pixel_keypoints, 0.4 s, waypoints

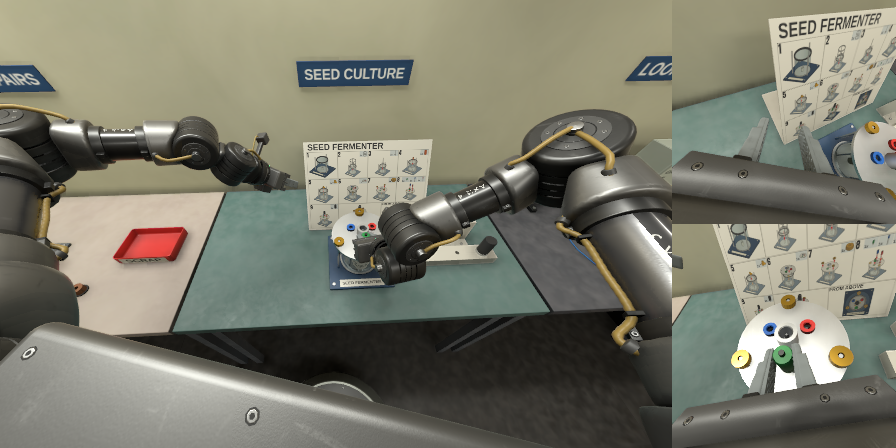R 82 38 627, -19 -18 97, 97 -17 16, 22. L -149 -132 690, 38 0 93, 85 41 -34, 43. Base. Camera 687, 0 -65 -76

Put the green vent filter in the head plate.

R544536501518522500538516504 L426422505459440504443430504 B500500500
